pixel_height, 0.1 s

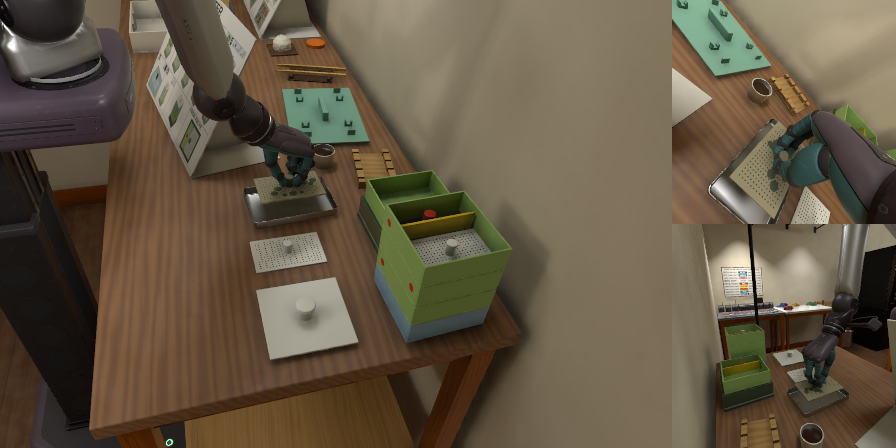R -54 564 750, 3 100 2, 85 -3 53, 4, tips 15 37 124, 24 55 125, 5 57 124, -10 43 56, -22 42 51. Base. Camera 625, 4 67 74, 100 -6 0

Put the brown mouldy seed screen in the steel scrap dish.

R288184048502497500496t501510497i499494498m501497499r500500500l501499501
